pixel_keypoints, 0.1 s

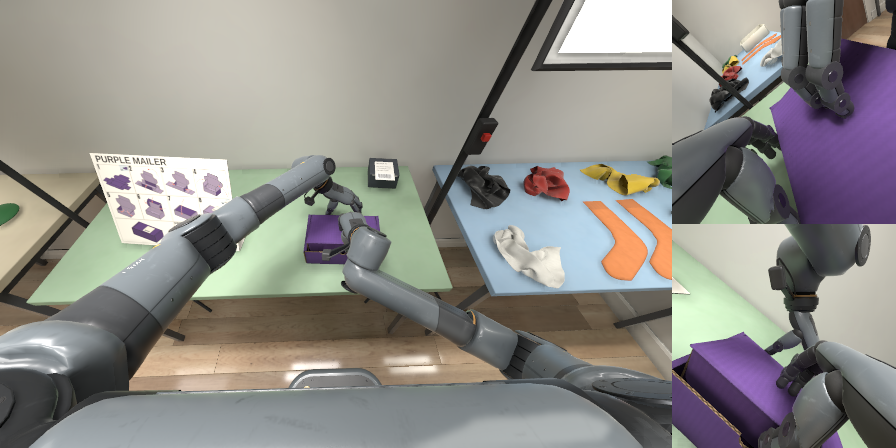R 30 37 676, -5 43 90, -11 -90 42, 52, tips 18 9 124, 26 76 125, 6 77 124, -15 71 121. L 22 -31 792, 0 62 79, -100 5 -4, 91, tips 16 8 123, 28 -99 124, 6 -101 125, -17 -101 121. Base. Head -1 52. Camera 662, 0 -62 -79

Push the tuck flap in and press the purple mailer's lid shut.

R512491502510538492507503504t499501500i501508500m500506500r499512500 L506450499489488499523486499t502500500i500498499m500500500r500500500 B500500500 E499500
